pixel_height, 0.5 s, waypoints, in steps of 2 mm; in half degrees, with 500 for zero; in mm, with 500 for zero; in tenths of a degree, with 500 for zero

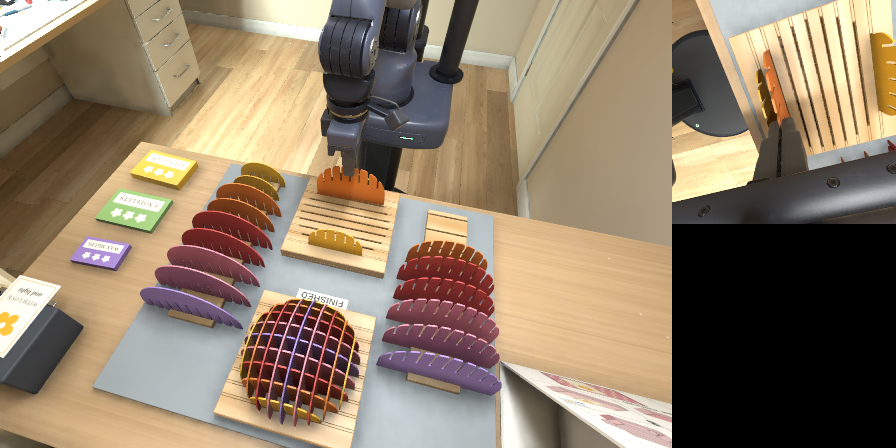R 35 472 489, 6 100 -2, -25 0 -97, 1. Base. Camera 1441, 2 80 60, 100 -2 0

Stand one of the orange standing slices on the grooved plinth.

R350171479502500505499 B500500500
